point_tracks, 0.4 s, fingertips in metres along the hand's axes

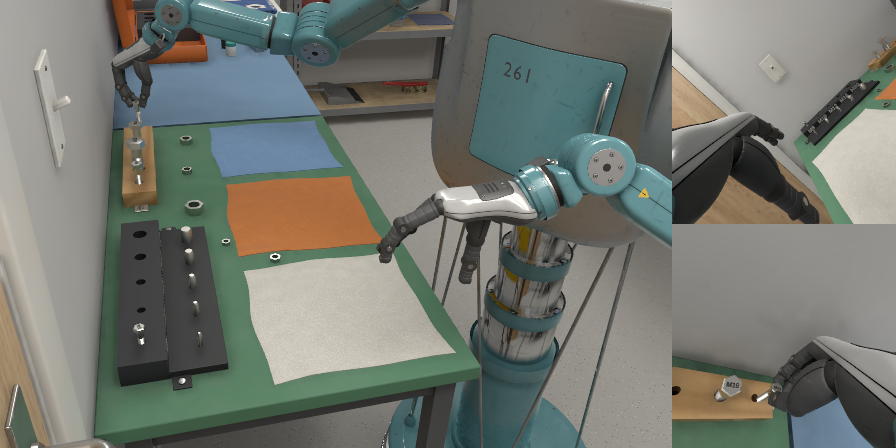R -419 -259 1333, -4 85 53, -97 -17 20, 7, tips 15 33 125, 21 58 126, 4 52 124. L 111 46 775, -45 79 42, 88 30 36, 96, tips 15 12 123, 21 -106 124, 4 -106 125. Base. Camera 1430, 4 -85 -53
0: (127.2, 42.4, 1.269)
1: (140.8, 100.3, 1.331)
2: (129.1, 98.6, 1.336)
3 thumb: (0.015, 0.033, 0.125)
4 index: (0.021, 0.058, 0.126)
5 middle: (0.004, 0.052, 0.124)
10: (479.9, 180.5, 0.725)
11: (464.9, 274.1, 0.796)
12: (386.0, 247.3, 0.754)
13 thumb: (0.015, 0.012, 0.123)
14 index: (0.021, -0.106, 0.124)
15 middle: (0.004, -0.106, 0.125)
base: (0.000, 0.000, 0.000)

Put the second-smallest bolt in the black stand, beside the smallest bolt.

0: (140.5, 30.6, 1.245)
1: (152.2, 90.0, 1.307)
2: (143.4, 88.7, 1.311)
3 thumb: (0.018, 0.047, 0.120)
4 index: (0.020, 0.046, 0.121)
5 middle: (0.004, 0.051, 0.123)
10: (480.2, 180.4, 0.725)
11: (465.1, 274.0, 0.796)
12: (386.3, 247.1, 0.754)
